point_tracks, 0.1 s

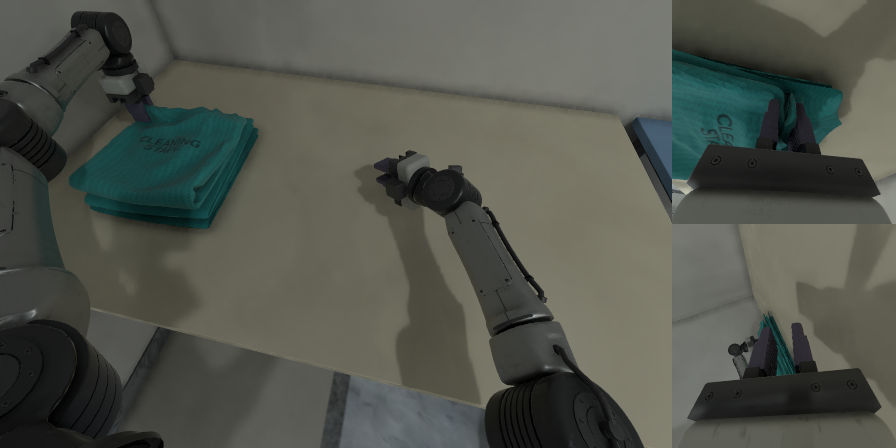R 104 -111 637, -51 -38 77, 23 81 55, 21. L -465 -267 737, -1 65 76, 14 -75 64, 15. Base. Head 49 54. Camera 519, 0 -58 -81
0: (427.1, 186.8, 0.545)
1: (383.2, 161.0, 0.626)
2: (385.9, 178.8, 0.649)
10: (116.3, 60.5, 0.646)
11: (146.9, 109.0, 0.749)
12: (139.0, 116.6, 0.726)
base: (0.000, 0.000, 0.000)
head: (0.852, 0.950)

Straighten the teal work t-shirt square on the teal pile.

0: (427.0, 186.9, 0.545)
1: (383.1, 161.1, 0.626)
2: (385.8, 179.0, 0.649)
10: (118.3, 63.5, 0.651)
11: (147.5, 112.1, 0.751)
12: (140.4, 118.7, 0.731)
